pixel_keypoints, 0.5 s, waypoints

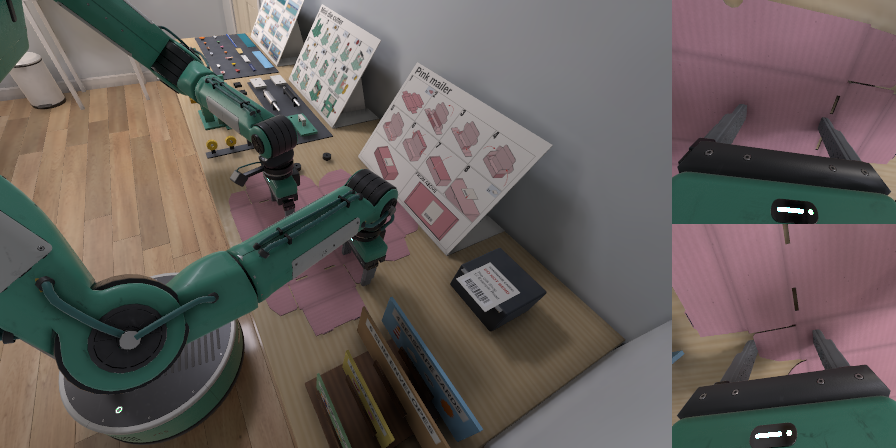R 44 88 677, -6 65 76, -44 -70 56, 77. L -134 -35 775, -5 67 74, -45 -68 59, 99. Base. Camera 569, 5 -68 -74

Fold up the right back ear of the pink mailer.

R527497485528573496509524487 L443430516438461517455510514 B500500500
